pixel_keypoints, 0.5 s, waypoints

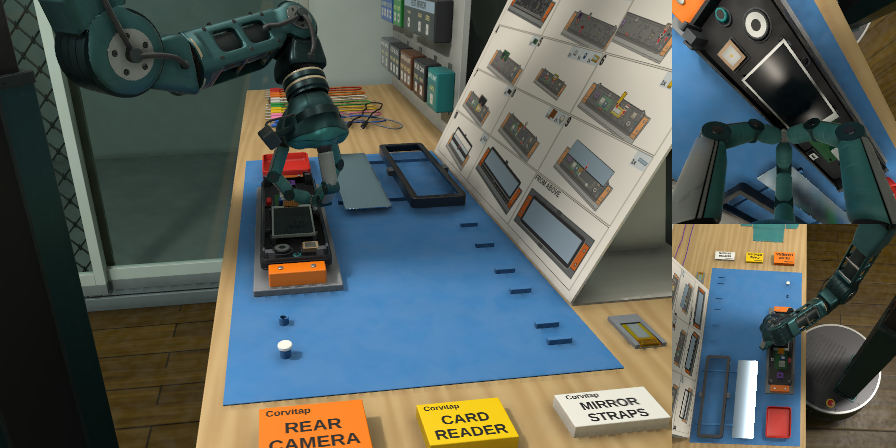R -31 -30 846, 2 91 41, -44 -36 82, 9, tips 0 -12 136, 11 6 137, -12 7 137. Base. Camera 370, -2 -91 -41

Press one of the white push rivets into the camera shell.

R475352503481476508474469499t500503498i495497496m506497496 B500500500
